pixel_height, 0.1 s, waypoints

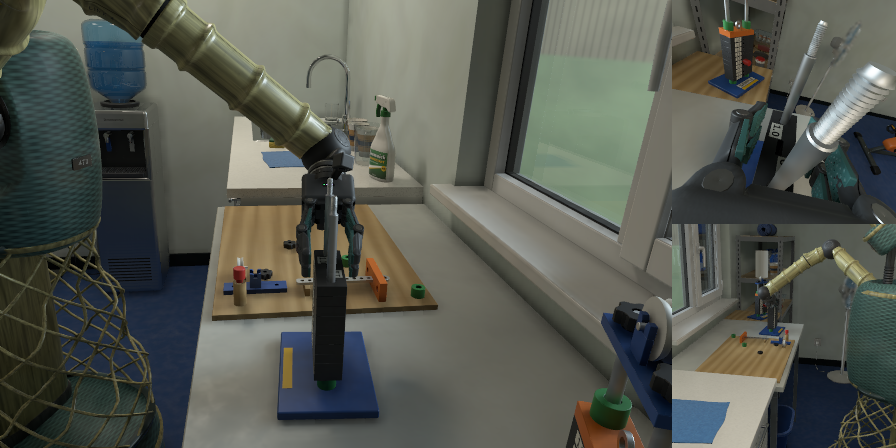R 4 290 645, 6 45 -89, -100 1 -6, 54. Base. Camera 494, 1 35 94, 100 -4 0

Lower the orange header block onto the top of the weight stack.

R331216264499499501501 B500500500
